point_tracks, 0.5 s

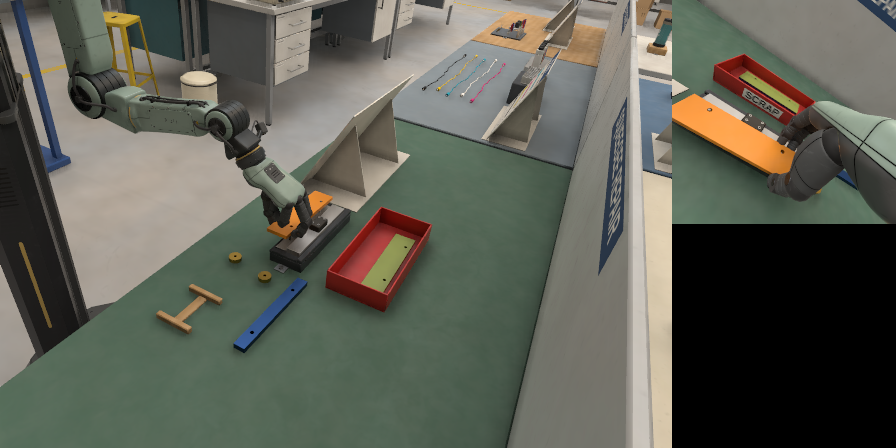R -115 -1 1089, -6 77 64, 88 34 -33, 46, tips 20 23 148, 31 89 150, 8 89 149, -14 51 67. Base. Camera 712, 10 -81 -57
0: (283.8, 178.9, 1.013)
1: (272.2, 217.7, 1.100)
2: (296.9, 227.7, 1.078)
3: (0.020, 0.023, 0.148)
4: (0.031, 0.089, 0.150)
5: (0.008, 0.089, 0.149)
6: (-0.014, 0.051, 0.067)
base: (0.000, 0.000, 0.000)

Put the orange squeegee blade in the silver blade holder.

0: (284.6, 180.0, 1.018)
1: (275.0, 220.3, 1.101)
2: (294.3, 228.0, 1.084)
3: (0.021, 0.052, 0.141)
4: (0.029, 0.073, 0.147)
5: (0.007, 0.075, 0.145)
6: (-0.013, 0.051, 0.067)
